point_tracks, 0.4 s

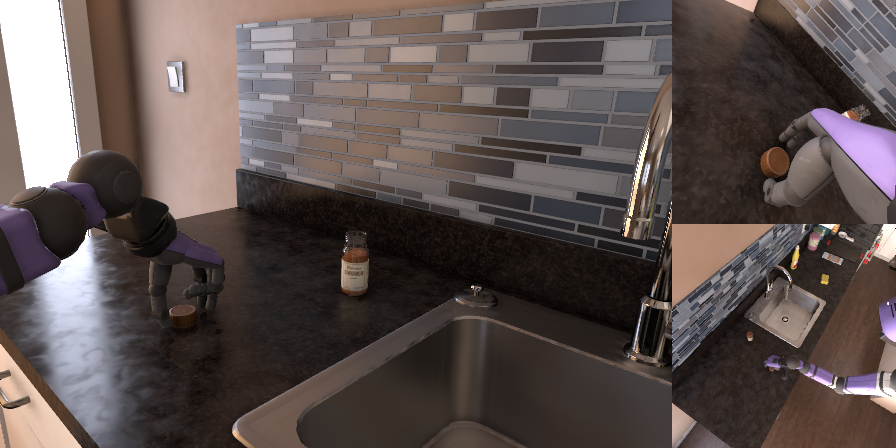R -211 122 719, -2 96 29, 52 -24 82, 57, tips 15 11 122, 23 84 123, 6 83 123, -9 31 78, -18 32 70. Camera 341, 2 -96 -28
0: (180.5, 228.4, 0.685)
1: (164.8, 319.6, 0.687)
2: (206.4, 299.1, 0.751)
3: (0.015, 0.011, 0.122)
4: (0.023, 0.084, 0.123)
5: (0.006, 0.083, 0.123)
6: (-0.009, 0.031, 0.078)
7: (-0.018, 0.032, 0.070)

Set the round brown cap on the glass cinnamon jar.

0: (179.9, 229.4, 0.684)
1: (166.9, 319.4, 0.691)
2: (204.0, 300.9, 0.747)
3: (0.015, 0.015, 0.122)
4: (0.023, 0.076, 0.123)
5: (0.006, 0.079, 0.123)
7: (-0.018, 0.032, 0.071)
